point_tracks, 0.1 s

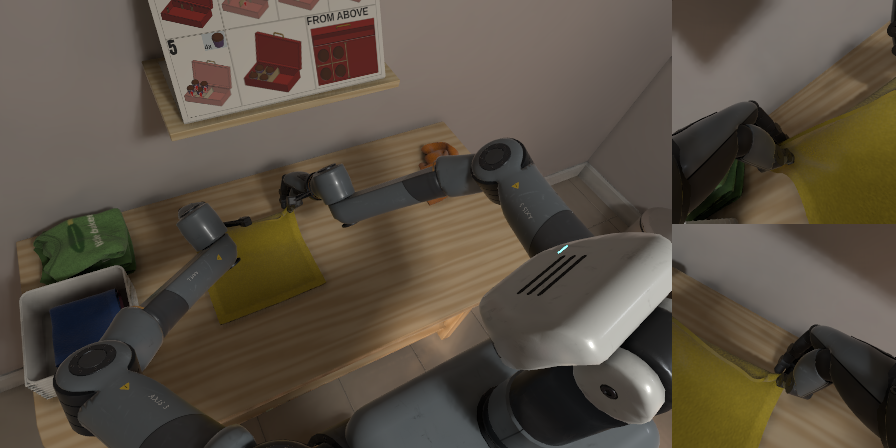R -121 -46 1136, -29 61 73, -44 -77 47, 0, tips 13 40 122, 24 54 125, 6 58 125, -13 50 121. L -309 25 1062, -11 56 82, 45 77 -46, 0, tips 16 -37 125, 24 -52 125, 6 -52 125, -13 -48 121. Base. Camera 1757, 10 -58 -81
0: (297.8, 171.9, 1.048)
1: (288.7, 207.9, 1.132)
2: (285.7, 202.0, 1.141)
3: (0.013, 0.040, 0.122)
4: (0.024, 0.054, 0.125)
5: (0.006, 0.058, 0.125)
6: (-0.013, 0.050, 0.121)
10: (197.4, 203.7, 0.963)
11: (206.0, 237.0, 1.057)
12: (203.4, 230.5, 1.066)
13: (0.016, -0.037, 0.125)
14: (0.024, -0.052, 0.125)
15: (0.006, -0.052, 0.125)
16: (-0.013, -0.048, 0.121)
base: (0.000, 0.000, 0.000)

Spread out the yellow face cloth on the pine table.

0: (301.8, 175.9, 1.035)
1: (291.1, 210.4, 1.121)
2: (288.0, 204.3, 1.129)
3: (0.022, 0.074, 0.104)
4: (0.022, 0.035, 0.115)
5: (0.006, 0.046, 0.119)
10: (199.6, 208.2, 0.950)
11: (207.4, 239.7, 1.047)
12: (204.7, 232.8, 1.055)
13: (0.023, -0.078, 0.103)
14: (0.022, -0.028, 0.114)
15: (0.006, -0.039, 0.118)
